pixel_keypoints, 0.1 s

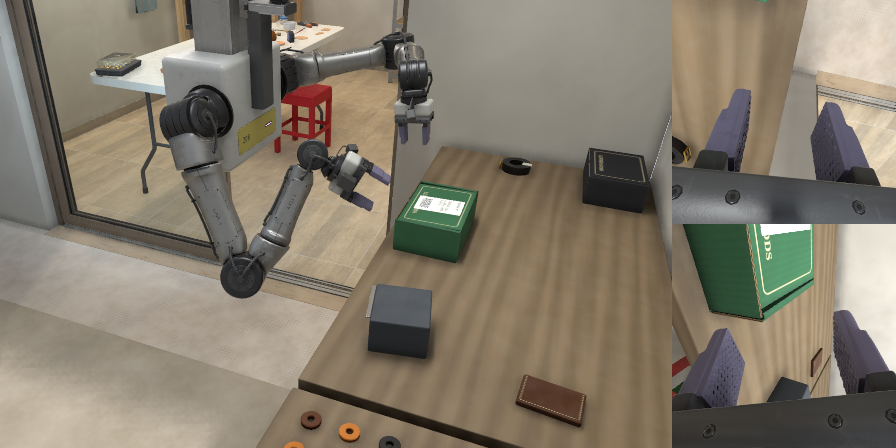R 95 -76 1360, 86 49 11, 48 -73 -49, 70. L 214 -232 1567, 10 89 45, -92 -9 37, 49. Base. Camera 739, 3 -87 -49

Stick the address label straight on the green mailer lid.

R495411497529471498549429497 L576305502561370504594371499 B500500500
